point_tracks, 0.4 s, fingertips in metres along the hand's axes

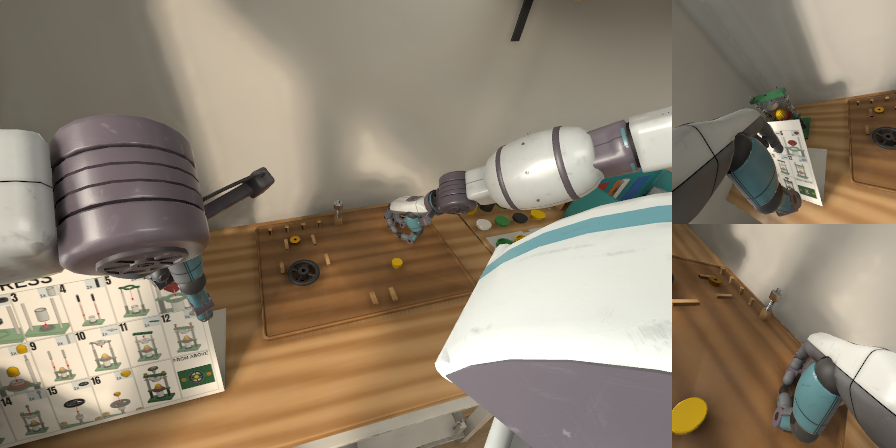R 191 33 913, -2 73 69, -60 -56 57, 6, tips 24 37 133, 27 74 136, 9 54 88. L -210 91 413, 0 75 67, 78 42 -46, 46, tips 21 -12 153, 21 -103 155, 8 -54 93. Base. Head -52 42. Camera 638, 0 -75 -66
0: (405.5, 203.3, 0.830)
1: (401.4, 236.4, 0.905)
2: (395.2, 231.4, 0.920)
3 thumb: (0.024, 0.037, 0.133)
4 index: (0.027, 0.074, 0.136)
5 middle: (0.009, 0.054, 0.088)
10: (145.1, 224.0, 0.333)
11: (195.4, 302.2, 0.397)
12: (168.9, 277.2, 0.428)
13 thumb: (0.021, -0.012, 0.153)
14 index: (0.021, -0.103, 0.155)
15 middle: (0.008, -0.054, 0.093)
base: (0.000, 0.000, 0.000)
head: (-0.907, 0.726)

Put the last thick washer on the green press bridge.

0: (405.8, 203.1, 0.830)
1: (401.0, 235.7, 0.906)
2: (396.2, 231.8, 0.918)
3 thumb: (0.025, 0.043, 0.131)
4 index: (0.028, 0.068, 0.133)
5 middle: (0.009, 0.054, 0.083)
10: (145.4, 223.8, 0.333)
11: (195.5, 301.9, 0.398)
12: (169.2, 277.0, 0.429)
13 thumb: (0.022, -0.012, 0.153)
15 middle: (0.008, -0.054, 0.092)
